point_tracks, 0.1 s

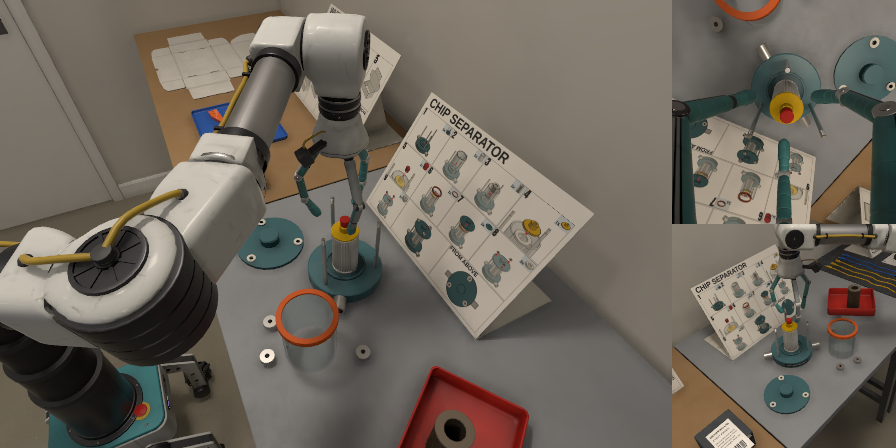R 9 -20 726, 2 69 72, -38 -66 65, 71, tips 0 -42 200, 36 21 199, -36 21 200. Base. Camera 705, -1 -70 -72
0: (339.3, 156.9, 0.640)
1: (350.3, 228.9, 0.697)
2: (330.5, 195.9, 0.756)
3: (0.000, -0.042, 0.200)
4: (0.036, 0.021, 0.199)
5: (-0.036, 0.021, 0.200)
base: (0.000, 0.000, 0.000)

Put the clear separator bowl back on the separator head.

0: (324.0, 177.3, 0.588)
1: (340.7, 260.0, 0.636)
2: (313.8, 210.3, 0.714)
3: (0.000, -0.059, 0.200)
4: (0.051, 0.030, 0.199)
5: (-0.051, 0.030, 0.200)
